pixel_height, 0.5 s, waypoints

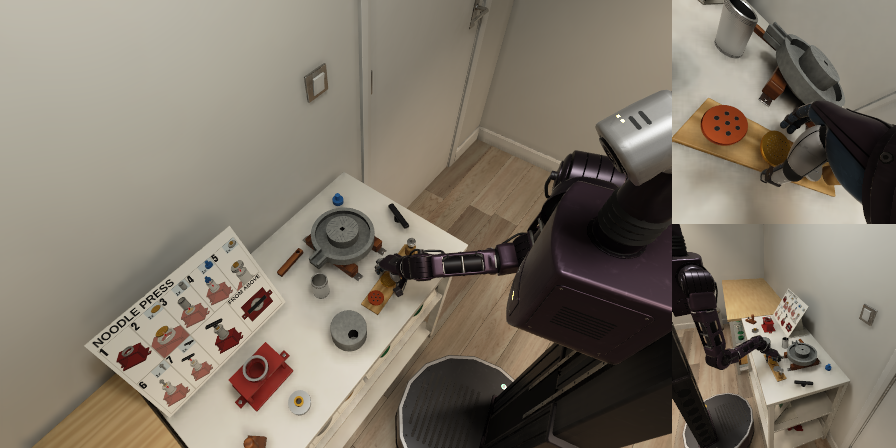R 86 1065 576, 0 100 0, -65 0 76, 62, tips 13 2 104, 20 76 105, 5 77 105, -8 34 55, -18 33 50. Base. Camera 1097, -5 80 59, 100 7 0

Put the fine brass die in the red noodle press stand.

R387278028500500500481t500509500i500489500m500490500r500500500l500500500 B500500500
